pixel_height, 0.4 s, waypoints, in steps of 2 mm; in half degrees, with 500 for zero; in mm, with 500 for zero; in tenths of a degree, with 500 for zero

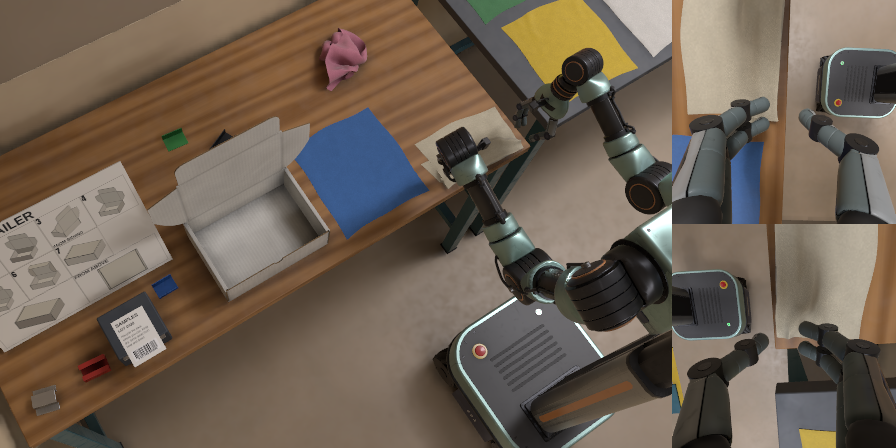R 577 1587 906, -26 95 -16, -54 0 84, 30, tips 0 -25 145, 12 23 146, -12 23 146. L 404 1593 776, 27 94 18, 54 1 -84, 30, tips 0 24 146, 12 -23 147, -12 -23 146. Base. Camera 2476, 6 93 37, 100 -6 0

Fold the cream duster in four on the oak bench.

R524127442499500500501t500501500i500501500m500500500 L458172439499500500501t500500500i500500500m500500500 B500500501
